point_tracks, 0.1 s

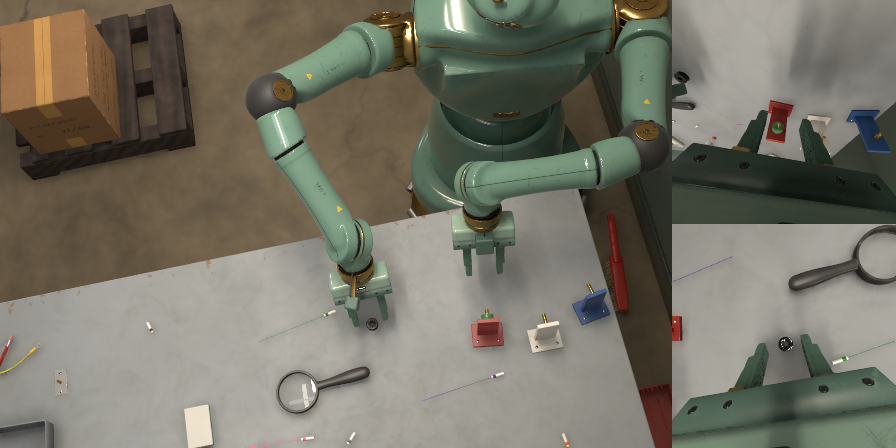R 65 180 1840, 20 72 66, -97 23 5, 46. L 279 81 1774, 13 73 67, 99 -8 -10, 46. Base. Camera 1818, -13 -37 -92
0: (356.9, 273.2, 1.760)
1: (385.1, 311.4, 1.838)
2: (352.0, 319.0, 1.842)
10: (481.5, 219.7, 1.693)
11: (500.6, 264.9, 1.771)
12: (465.5, 267.4, 1.778)
base: (0.000, 0.000, 0.000)

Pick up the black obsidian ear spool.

0: (357.1, 273.4, 1.766)
1: (385.2, 311.5, 1.844)
2: (352.2, 319.0, 1.847)
10: (481.5, 219.7, 1.694)
11: (500.6, 264.9, 1.771)
12: (465.5, 267.4, 1.778)
